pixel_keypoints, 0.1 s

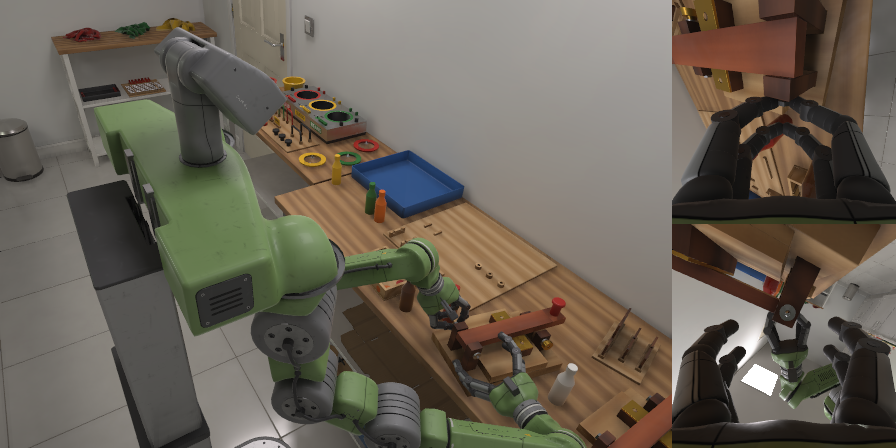R 324 292 1049, -30 -46 83, -86 51 -3, 101, tips 18 -59 148, 18 58 148, -18 58 148, -18 -58 148. L 283 230 1168, 45 62 64, -84 54 7, 8, tips 18 12 145, 18 -12 145, -18 -6 146, -18 4 146. Base. Camera 961, 4 -80 -59

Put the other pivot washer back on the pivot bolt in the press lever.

R678758500673671500616721500t500485498i500517498m500517498r500483498 L598600500610642500617635500t500485493i500522490m500522487r500478487 B500500500
